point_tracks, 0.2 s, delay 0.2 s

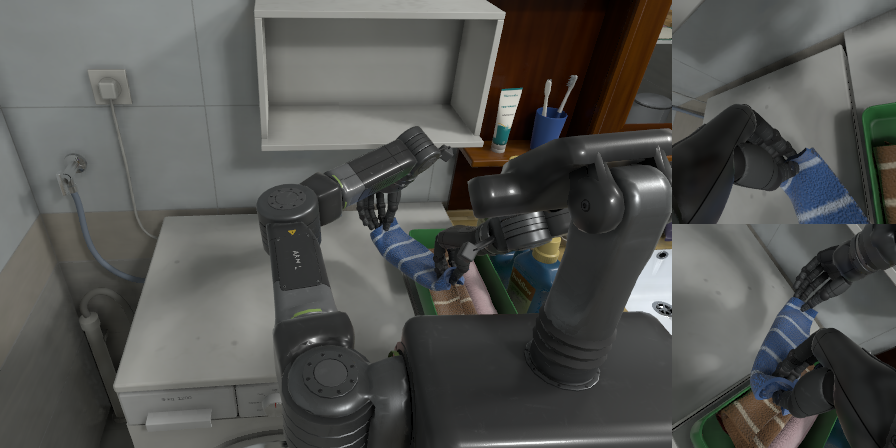R 215 98 982, -7 77 64, -56 -56 61, 7, tips 10 32 125, 22 53 126, 4 55 126, -13 49 123, -28 49 109. L 101 -3 1117, -1 90 43, 56 36 -74, 0, tips 17 -36 125, 22 -51 126, 4 -47 126, -13 -47 122, -28 -49 109. Base. Camera 786, 3 -82 -58
0: (459.2, 226.6, 0.906)
1: (450.0, 277.8, 0.974)
2: (440.4, 269.3, 0.990)
3: (0.010, 0.032, 0.125)
4: (0.022, 0.053, 0.126)
5: (0.004, 0.055, 0.126)
6: (-0.013, 0.049, 0.123)
7: (-0.028, 0.049, 0.109)
10: (383.6, 170.4, 1.065)
11: (383.6, 223.3, 1.110)
12: (378.0, 220.0, 1.125)
13: (0.017, -0.036, 0.125)
14: (0.022, -0.051, 0.126)
15: (0.004, -0.047, 0.126)
16: (-0.013, -0.047, 0.122)
17: (-0.028, -0.049, 0.109)
base: (0.000, 0.000, 0.000)

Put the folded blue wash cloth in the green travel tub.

0: (467.4, 228.8, 0.901)
1: (458.0, 279.7, 0.970)
2: (452.4, 272.7, 0.985)
3: (0.017, 0.056, 0.118)
4: (0.020, 0.043, 0.121)
5: (0.005, 0.048, 0.123)
6: (-0.013, 0.047, 0.122)
10: (412.0, 168.8, 1.074)
11: (406.8, 221.1, 1.120)
12: (402.4, 217.2, 1.137)
13: (0.017, -0.057, 0.118)
14: (0.020, -0.041, 0.122)
15: (0.005, -0.042, 0.123)
16: (-0.012, -0.048, 0.122)
